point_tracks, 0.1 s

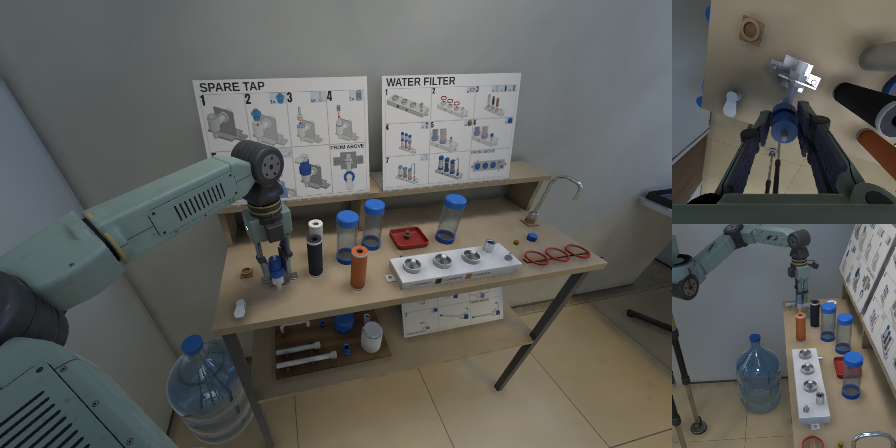R -139 94 611, 0 82 57, 85 -30 44, 33. Base. Camera 517, 0 -82 -57
0: (266.8, 220.5, 0.543)
1: (263.1, 268.4, 0.599)
2: (285.1, 260.0, 0.622)
base: (0.000, 0.000, 0.000)

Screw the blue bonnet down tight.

0: (267.2, 220.5, 0.543)
1: (270.0, 264.5, 0.609)
2: (279.3, 263.8, 0.612)
